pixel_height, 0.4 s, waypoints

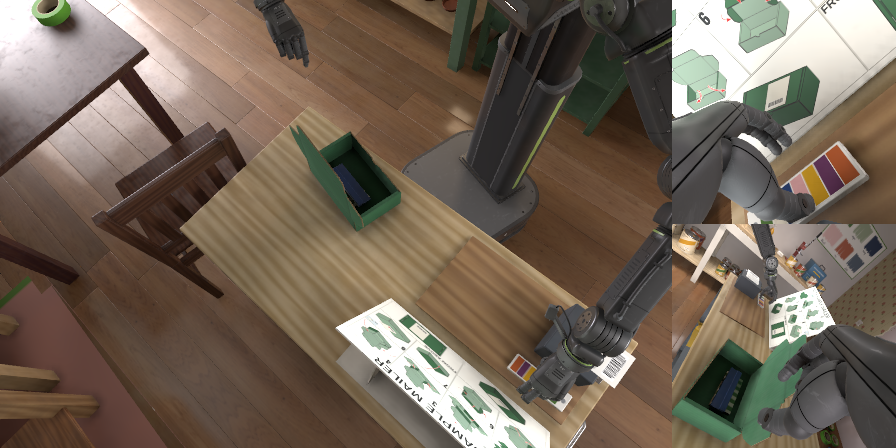R -161 772 719, 11 97 -21, 47 -24 -85, 19, tips 13 18 104, 13 61 106, 5 36 62, -8 34 56, -18 33 50. L 293 1028 64, -3 100 -3, 68 5 73, 48, tips 13 -9 104, 20 -69 105, 5 -69 105, -8 -34 55, -18 -33 50. Base. Camera 1071, -10 92 38, 99 11 0

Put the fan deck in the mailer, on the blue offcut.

R300056299t500500500i500500499m500500500r500500500l501500499 L540383042500500500501t500500500i500501500m500500500r500500500l500500499 B500500500
